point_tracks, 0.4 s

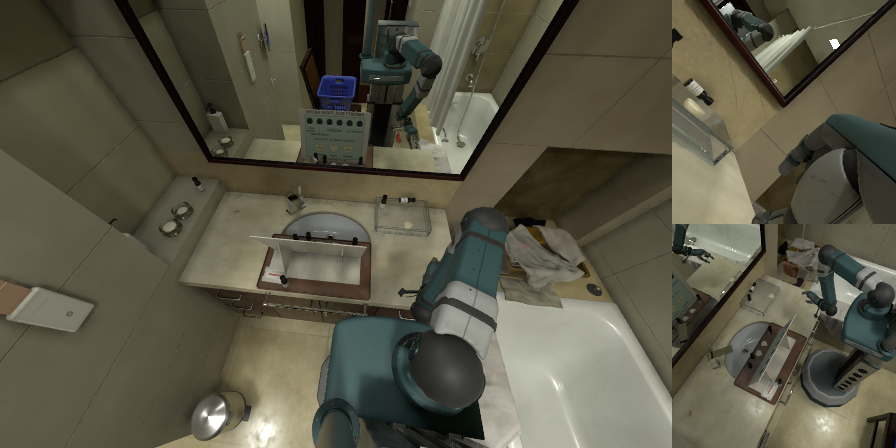R 396 179 928, 39 -2 92, 34 -93 -16, 29, tips 15 17 125, 15 77 126, 6 44 74. Base. Head 8 55. Camera 1755, 0 -57 -82
0: (430.7, 272.8, 0.818)
1: (428.1, 271.5, 0.932)
2: (432.9, 261.0, 0.924)
3: (0.015, 0.017, 0.125)
4: (0.015, 0.077, 0.126)
5: (0.006, 0.044, 0.074)
base: (0.000, 0.000, 0.000)
head: (0.140, 0.959)

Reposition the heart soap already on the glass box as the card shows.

0: (422.8, 254.9, 0.846)
1: (423.2, 259.7, 0.955)
2: (424.8, 247.2, 0.956)
3: (0.015, 0.014, 0.125)
4: (0.015, 0.081, 0.126)
head: (0.140, 0.957)
